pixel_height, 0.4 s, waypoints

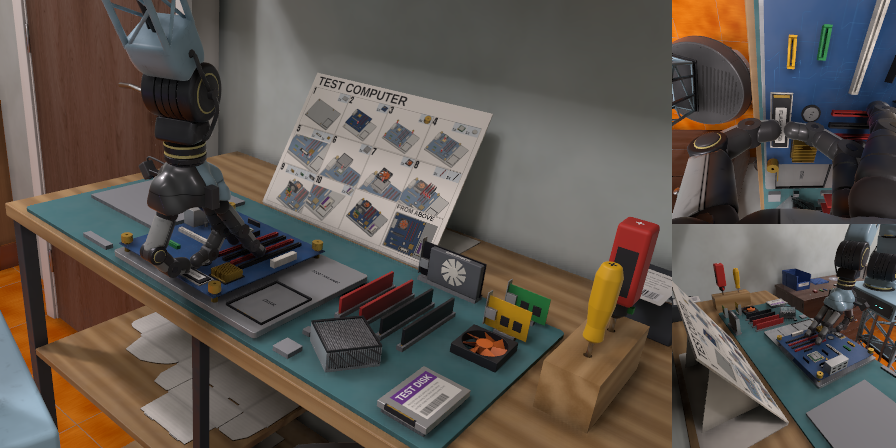R -187 470 898, 3 100 4, 65 -5 75, 3, tips 0 -16 156, 30 111 167, 0 10 159, -30 112 167. Base. Camera 514, 3 39 92, 100 -8 0

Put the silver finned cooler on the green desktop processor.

R190247077496500503511t500497501i500513490m500507501r500512490 B500500500
